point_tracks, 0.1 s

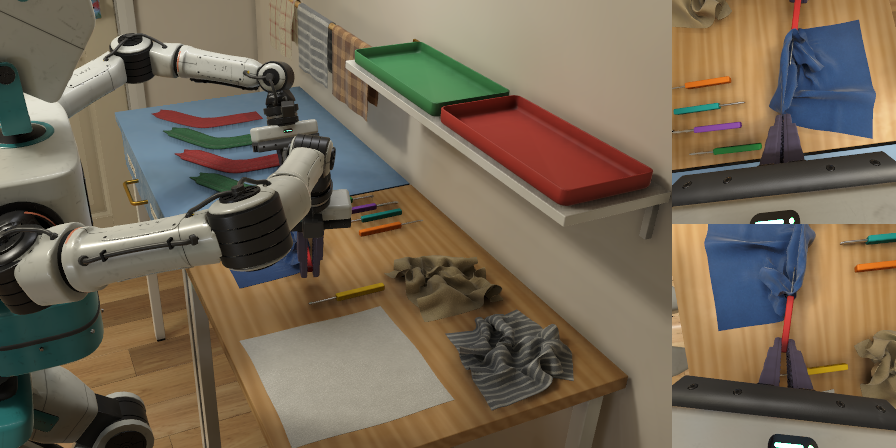R -46 78 1337, -3 71 71, 99 -7 11, 10. L -82 -38 1539, 14 98 16, -92 19 -34, 2. Base. Camera 1554, 0 -87 -50
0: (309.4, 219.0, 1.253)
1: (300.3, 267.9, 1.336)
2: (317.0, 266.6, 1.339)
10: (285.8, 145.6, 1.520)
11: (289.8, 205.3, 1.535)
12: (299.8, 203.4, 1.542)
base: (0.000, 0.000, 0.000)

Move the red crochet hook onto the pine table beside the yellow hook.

0: (309.9, 219.9, 1.248)
1: (303.4, 268.7, 1.331)
2: (314.8, 267.9, 1.334)
10: (285.9, 144.8, 1.521)
11: (289.4, 204.5, 1.536)
12: (300.2, 202.4, 1.544)
